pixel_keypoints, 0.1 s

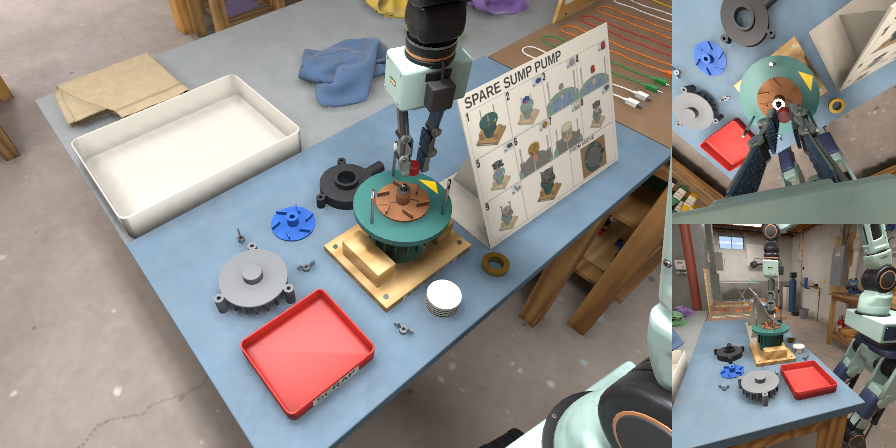R 122 -100 723, 2 64 77, 95 -25 18, 19. Base. Camera 724, -3 -65 -76

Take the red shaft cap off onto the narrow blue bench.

R617285475598392478610386475
